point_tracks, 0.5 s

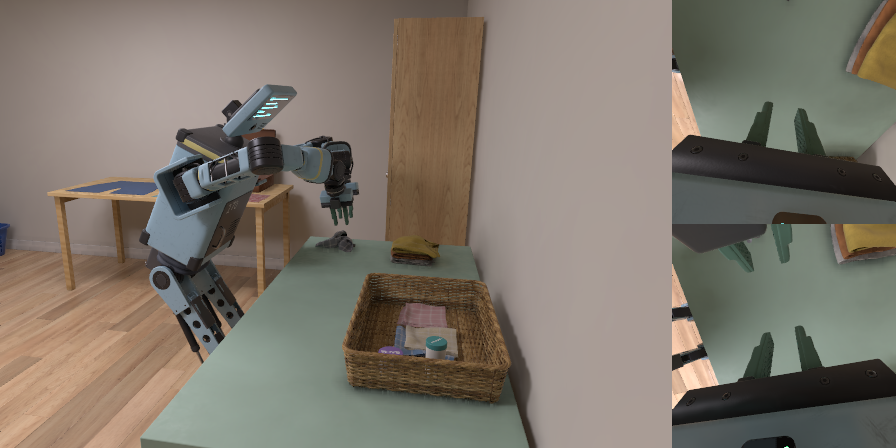R 19 -9 1758, 17 85 50, 97 -7 -22, 30. L 37 -34 1850, 10 99 9, 97 -7 -23, 30. Base. Camera 622, 1 -97 -25
0: (334.7, 191.3, 1.698)
1: (333.7, 220.9, 1.764)
2: (347.0, 219.9, 1.753)
10: (341.8, 182.7, 1.839)
11: (351.2, 213.6, 1.844)
12: (338.4, 214.6, 1.855)
base: (0.000, 0.000, 0.000)

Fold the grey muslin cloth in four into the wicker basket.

0: (331.7, 192.8, 1.684)
1: (331.4, 220.8, 1.759)
2: (344.7, 220.1, 1.746)
10: (342.8, 182.1, 1.853)
11: (352.1, 212.6, 1.866)
12: (339.1, 213.8, 1.867)
